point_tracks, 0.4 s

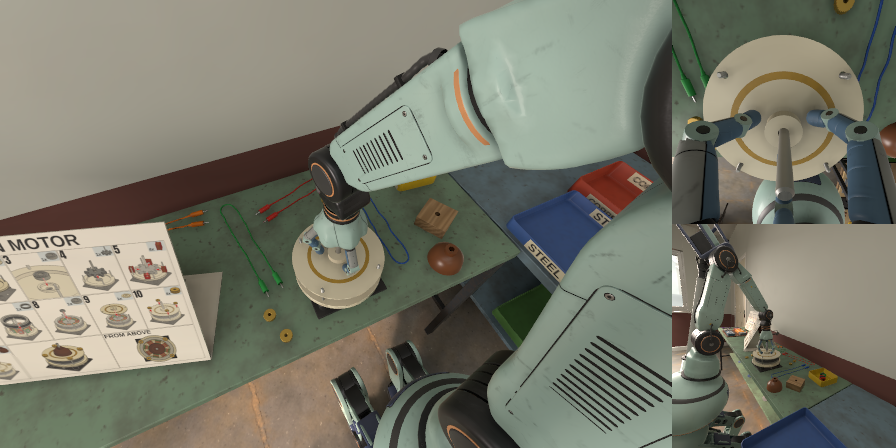R 6 56 594, -2 52 85, 100 9 -3, 59, tips 0 -38 146, 33 19 146, -32 19 146. Base. Head -25 55. Camera 623, 0 -57 -82
0: (340.0, 219.1, 0.492)
1: (318.9, 248.2, 0.595)
2: (356.9, 251.8, 0.593)
3: (0.000, -0.038, 0.146)
4: (0.033, 0.019, 0.146)
5: (-0.032, 0.019, 0.146)
base: (0.000, 0.000, 0.000)
head: (-0.437, 0.959)

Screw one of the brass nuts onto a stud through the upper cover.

0: (340.2, 212.3, 0.476)
1: (318.3, 243.4, 0.579)
2: (357.7, 247.1, 0.577)
5: (-0.033, 0.019, 0.146)
head: (-0.439, 0.958)
